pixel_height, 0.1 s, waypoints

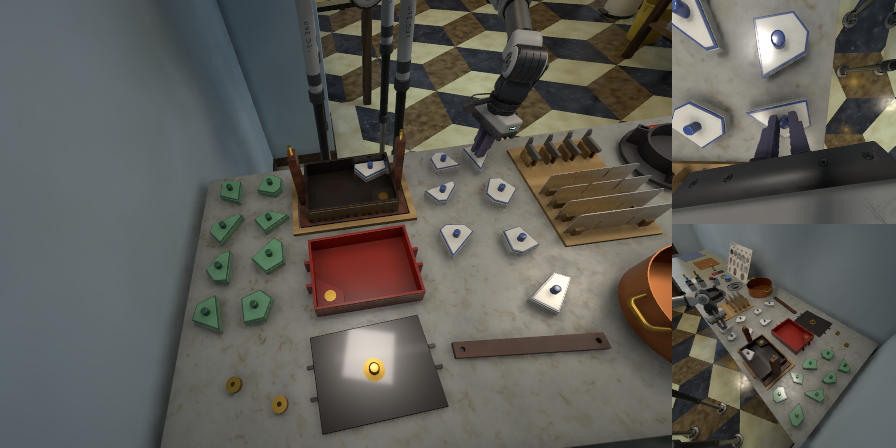R 327 584 609, -13 99 -5, -31 1 95, 14. Base. Camera 623, -8 83 56, 100 9 0

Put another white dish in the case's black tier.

R479134087500500500486
